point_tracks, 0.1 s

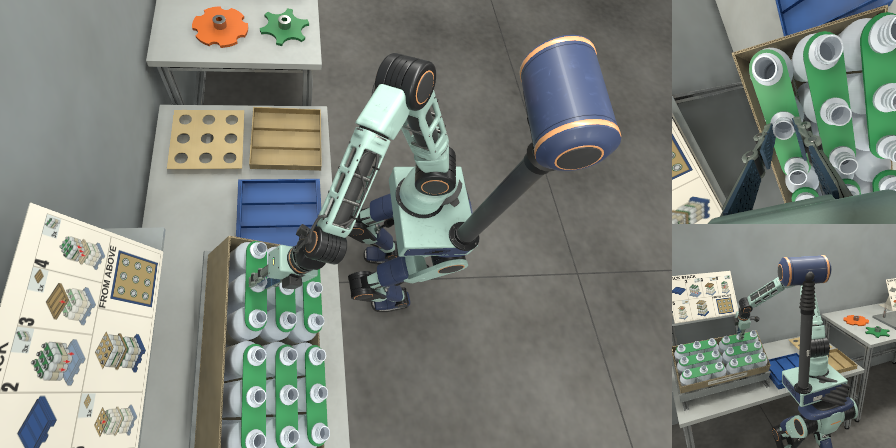R -184 144 1000, -58 36 73, 81 19 55, 31. Base. Camera 1941, 9 -41 -91
0: (284.9, 267.2, 0.913)
1: (251.9, 279.5, 0.986)
2: (270.7, 281.7, 1.014)
base: (0.000, 0.000, 0.000)

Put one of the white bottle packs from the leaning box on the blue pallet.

0: (286.5, 265.8, 0.906)
1: (259.2, 278.9, 0.989)
2: (266.8, 279.8, 1.000)
